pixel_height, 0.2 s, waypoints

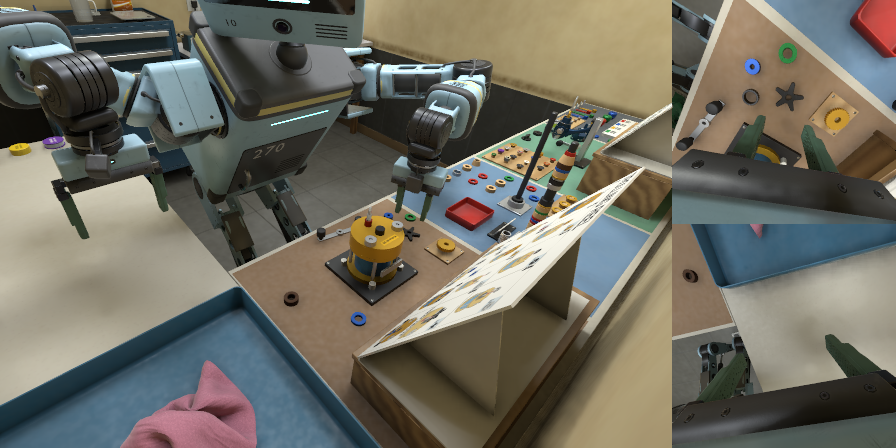R -320 367 475, 0 100 0, -75 0 -66, 110. L 210 490 706, 0 100 0, 89 0 -46, 51. Base. Camera 577, 4 61 79, 100 -6 0

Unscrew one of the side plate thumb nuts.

R123215211 L410206107500553500496 B500500500
